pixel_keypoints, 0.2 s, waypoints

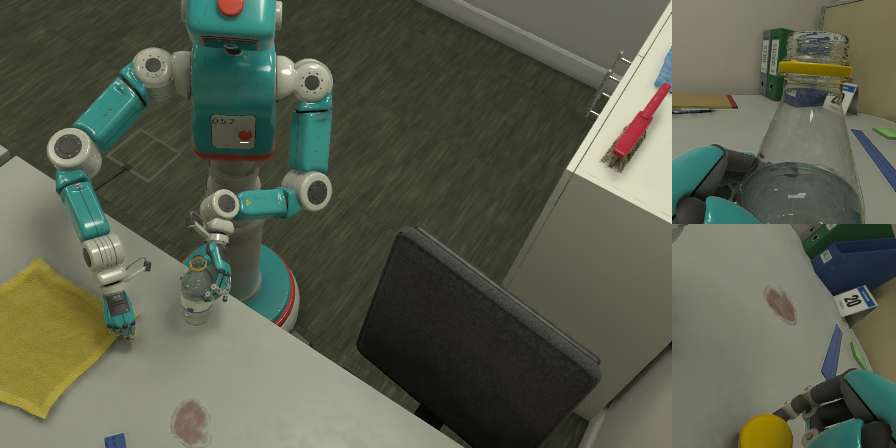R -383 201 1368, -6 69 72, 40 68 -62, 16, tips 10 12 82, 9 46 83, 4 30 42, -7 28 37, -15 28 34. L -250 119 1341, -60 80 -10, -75 -51 43, 49, tips 12 7 81, 14 -53 83, 3 -52 84, -8 -51 81, -20 -71 66. Camera 2029, 11 -59 -80

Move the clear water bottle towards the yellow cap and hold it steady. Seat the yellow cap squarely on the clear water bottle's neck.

R278605498298653499299666505t501515497i502485496m500500500r500499501l500500500 L403519501353585498373609503t497482502i500509499m500512497r500504499
